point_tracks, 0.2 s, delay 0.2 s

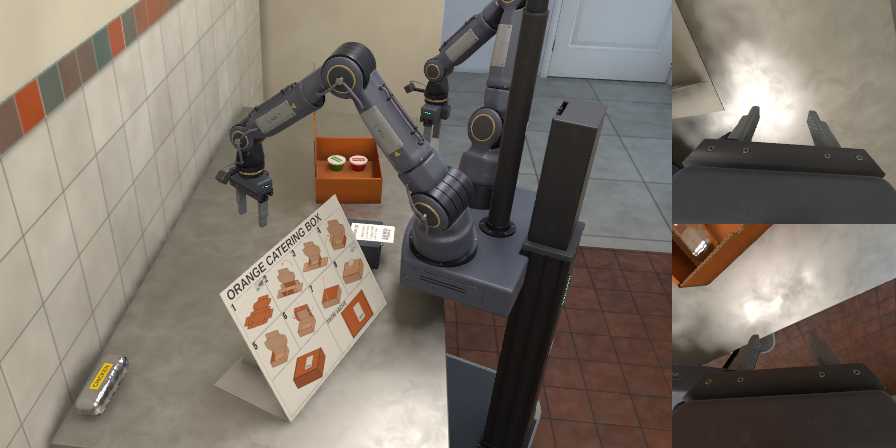R 289 -257 2005, -2 84 55, 46 -48 75, 70. L -207 -22 1649, -2 84 55, -71 -40 58, 69. Base. Camera 1046, 2 -83 -55
0: (434.3, 100.9, 1.940)
1: (425.1, 143.9, 1.972)
2: (435.6, 132.5, 2.039)
10: (249.4, 172.0, 1.583)
11: (240.4, 207.4, 1.675)
12: (263.3, 221.4, 1.623)
base: (0.000, 0.000, 0.000)

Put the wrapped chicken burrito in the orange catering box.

0: (434.2, 100.9, 1.936)
1: (425.0, 144.0, 1.969)
2: (435.6, 132.5, 2.035)
10: (249.0, 172.8, 1.580)
11: (240.0, 208.2, 1.672)
12: (262.9, 222.3, 1.621)
base: (-0.021, 0.097, -0.037)
